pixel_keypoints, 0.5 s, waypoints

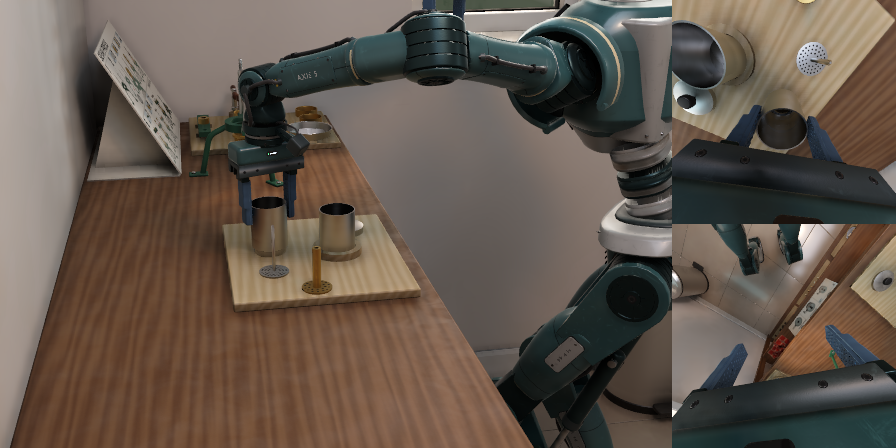R 205 -374 1727, 1 93 37, -55 31 -78, 110. L -109 -18 1468, 1 93 37, -89 18 -42, 62. Camera 1456, -1 -93 -37

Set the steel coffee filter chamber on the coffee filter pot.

L429364497412476499452465495
